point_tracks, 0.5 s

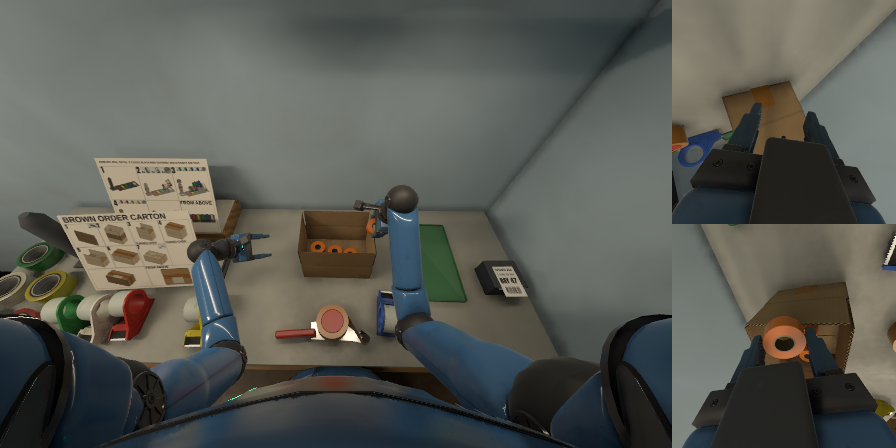R 136 7 761, -11 29 95, -3 95 -30, 57. L -265 83 846, 61 0 79, -14 -98 11, 60. Base. Head 0 52. Camera 844, 0 -61 -79
0: (386.6, 213.3, 0.647)
1: (374.8, 214.3, 0.773)
2: (375.3, 236.1, 0.750)
10: (234.2, 247.5, 0.751)
11: (263.9, 234.3, 0.851)
12: (266.1, 255.5, 0.842)
base: (0.000, 0.000, 0.000)
head: (0.000, 0.909)

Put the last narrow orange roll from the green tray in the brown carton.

0: (374.3, 211.3, 0.665)
1: (364.1, 215.7, 0.789)
2: (364.6, 234.3, 0.765)
10: (234.3, 247.6, 0.751)
11: (263.9, 234.4, 0.850)
12: (266.2, 255.5, 0.841)
